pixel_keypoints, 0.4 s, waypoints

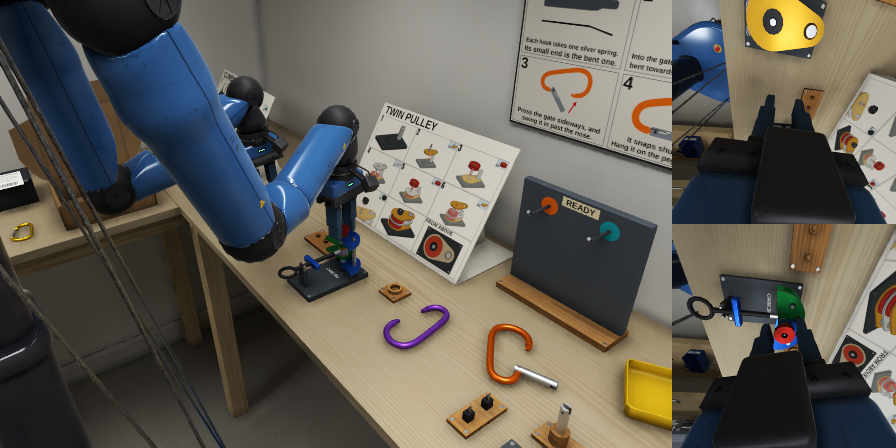R 13 9 1078, 4 87 50, 63 -41 66, 35. L -158 -77 1174, 12 83 54, 82 -39 41, 27. Base. Camera 652, -4 -87 -49

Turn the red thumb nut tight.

R503427500508514495502495505 L419376501439442500421453500 B500500500
